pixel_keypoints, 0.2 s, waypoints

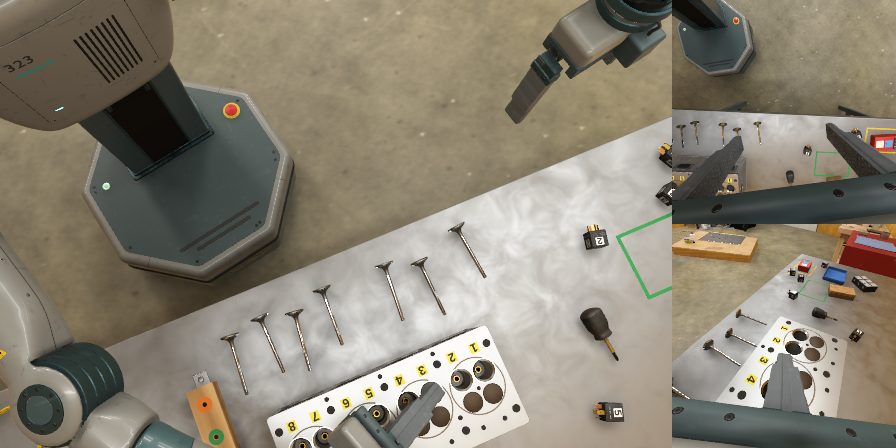R 136 242 857, 59 -39 70, 66 74 -14, 0. L 271 -171 724, 0 21 98, 83 -54 12, 128. Base. Camera 1872, 0 -21 -98

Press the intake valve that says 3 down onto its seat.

R549832520587742519598762518 L769209501773240501676334501 B500500500
